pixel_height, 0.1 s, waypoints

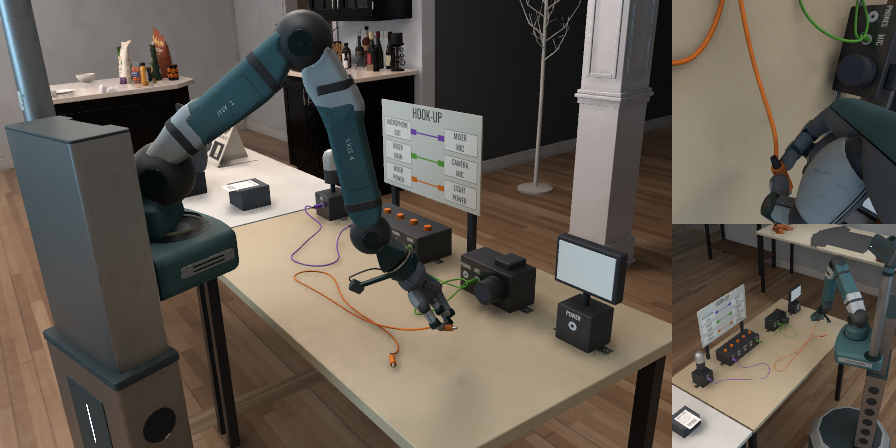R 174 597 998, 42 68 -60, 53 36 77, 2, tips 18 34 106, 18 57 108, 7 45 63. Base. Camera 672, -2 35 94, 100 6 0

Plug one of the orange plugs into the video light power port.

R470319085481472506498t501510496i502490494m500500500 B500500500
